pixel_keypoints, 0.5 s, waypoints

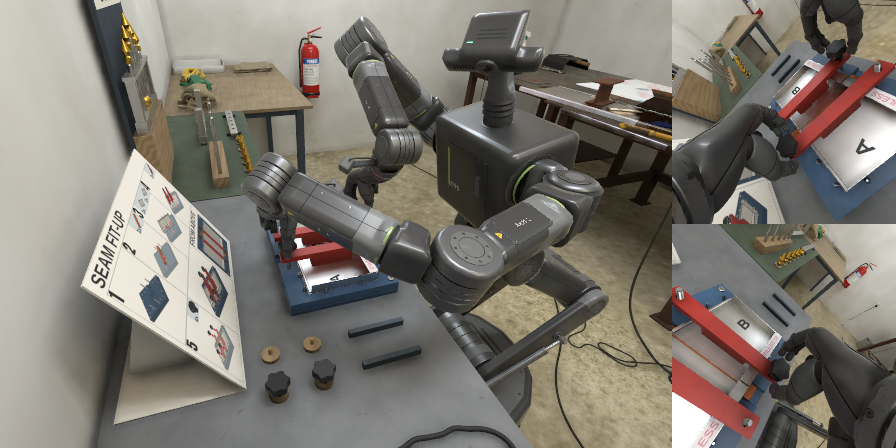R 56 -32 885, -2 84 55, -44 -50 75, 46, tips 15 16 124, 24 78 126, 7 77 125, -10 40 65, -21 39 58. L -100 41 769, -2 84 55, 11 55 -83, 46, tips 15 -17 124, 24 -78 126, 7 -78 125, -10 -41 64, -22 -39 58. Base. Camera 1353, 2 -84 -55

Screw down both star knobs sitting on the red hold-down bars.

R524409501529489502515469500t500500500i500500500m500500500r500500501l500500502 L448452501451540504450515497t500500500i500501500m500500500r500501502l501500501 B500500500
